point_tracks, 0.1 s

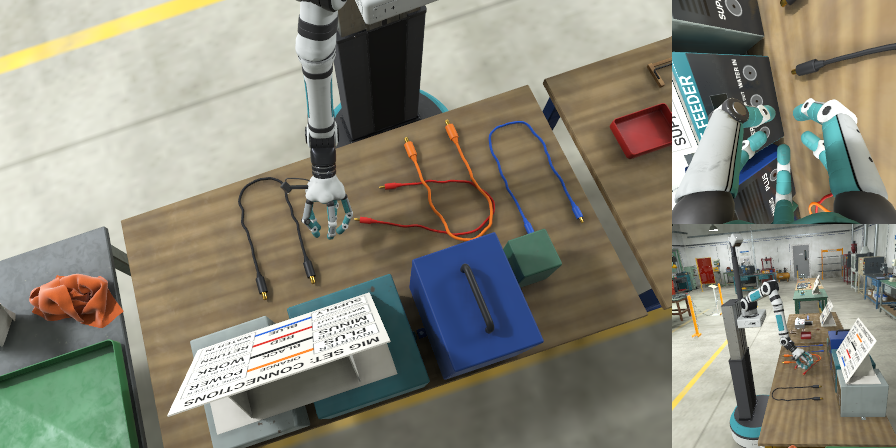R -23 12 1423, 4 90 43, 83 -27 49, 46, tips 0 -31 147, 30 -10 147, 18 25 147, -18 25 147, -30 -10 147. Base. Camera 1490, -10 -32 -94
0: (323.9, 184.6, 1.371)
1: (315.3, 231.3, 1.407)
2: (336.7, 224.4, 1.439)
3: (0.000, -0.031, 0.147)
4: (0.030, -0.010, 0.147)
5: (0.018, 0.025, 0.147)
6: (-0.018, 0.025, 0.147)
7: (-0.030, -0.010, 0.147)
base: (0.000, 0.000, 0.000)

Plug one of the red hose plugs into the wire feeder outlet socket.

0: (329.5, 184.0, 1.370)
1: (316.4, 228.4, 1.415)
2: (340.9, 225.2, 1.434)
4: (0.030, -0.009, 0.147)
7: (-0.030, -0.009, 0.147)
